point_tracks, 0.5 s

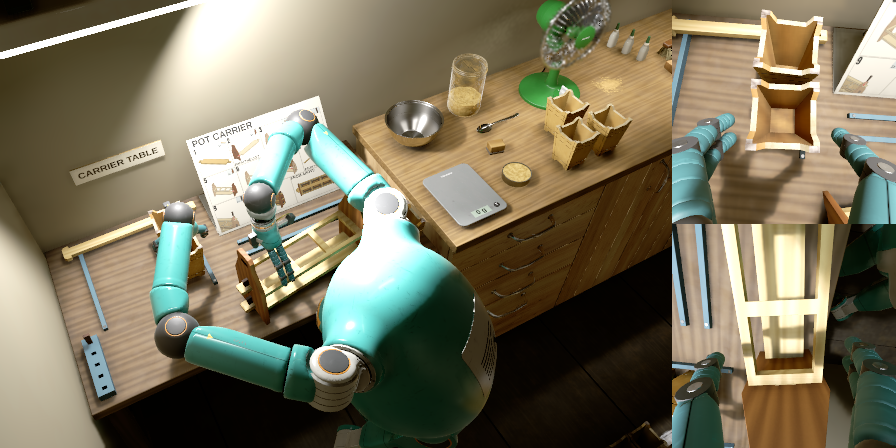R -167 95 1631, 4 66 75, 62 57 -54, 126, tips 0 -76 145, 12 74 147, -12 74 147. L -410 51 1682, -20 28 94, 87 -38 30, 106, tips 0 62 145, 12 -61 146, -12 -61 146. Base. Camera 1443, -2 -66 -75
0: (264.5, 229.8, 1.541)
1: (254.6, 243.3, 1.670)
2: (286.6, 277.5, 1.592)
3: (0.000, -0.076, 0.145)
4: (0.012, 0.074, 0.147)
5: (-0.012, 0.074, 0.147)
10: (179.5, 229.9, 1.570)
11: (203.0, 233.0, 1.701)
12: (158.2, 251.6, 1.663)
13: (0.000, 0.062, 0.145)
14: (0.012, -0.061, 0.146)
15: (-0.012, -0.061, 0.146)
base: (0.000, 0.000, 0.000)

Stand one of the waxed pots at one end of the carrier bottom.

0: (264.4, 229.8, 1.541)
1: (254.6, 243.3, 1.670)
2: (286.6, 277.6, 1.592)
3: (0.000, -0.076, 0.146)
5: (-0.012, 0.073, 0.147)
10: (180.3, 234.3, 1.607)
11: (203.4, 237.0, 1.739)
12: (159.5, 255.3, 1.700)
